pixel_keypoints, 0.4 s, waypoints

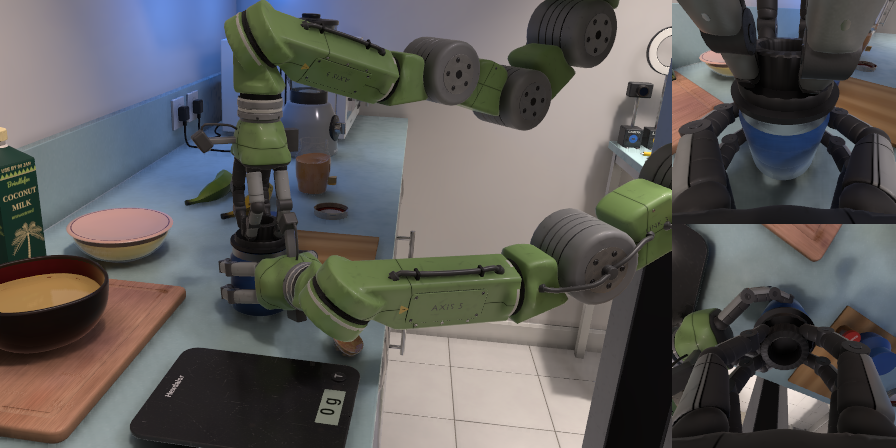R -107 0 895, -4 94 34, -39 -33 86, 30, tips 19 -22 146, 18 24 146, -18 27 146, -18 -26 146. L -109 69 921, -46 -5 89, 88 -12 45, 76, tips 18 46 146, 18 -46 146, -18 -47 147, -18 47 146. Base. Camera 437, 4 -94 -34

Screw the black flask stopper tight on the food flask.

R424372501429507499418488503t500497500i500502500m500502500r500499500 L458587500449564496398576504t500470494i501548486m501548487r501451487 B500500500
